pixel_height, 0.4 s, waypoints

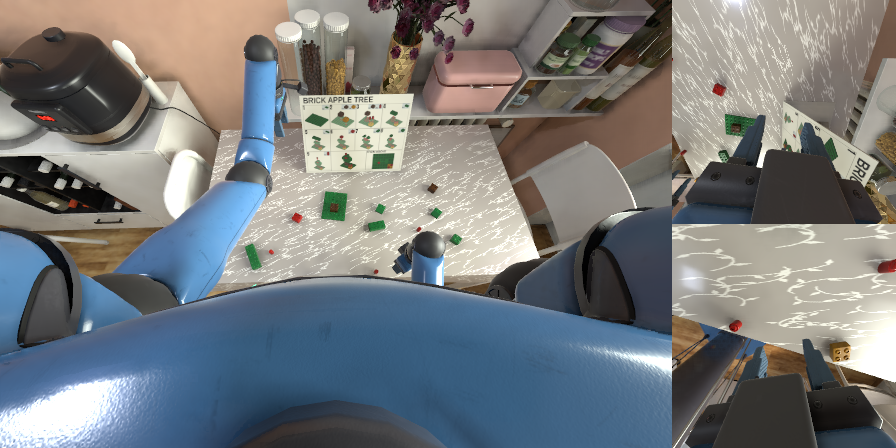R 238 765 167, 0 100 0, 84 -1 54, 52. L -178 570 592, 1 100 0, 12 0 99, 52. Base. Camera 838, 1 92 38, 100 -1 0

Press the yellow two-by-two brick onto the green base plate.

R404264071500500501500 L283125269500500501500 B501421500
